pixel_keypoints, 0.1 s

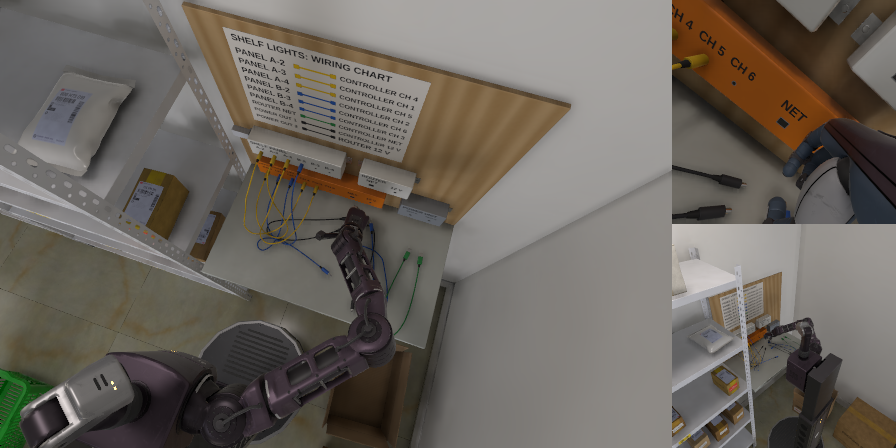R 47 -5 1098, -1 19 98, 35 -92 18, 12, tips 14 22 90, 14 55 92, 6 37 62, -8 34 55, -18 33 50. Base. Camera 1977, 1 -33 -94

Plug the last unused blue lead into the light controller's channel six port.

R524487513519506511523498510t501501501i500502501m500500499r500500500l500500500 B500500500
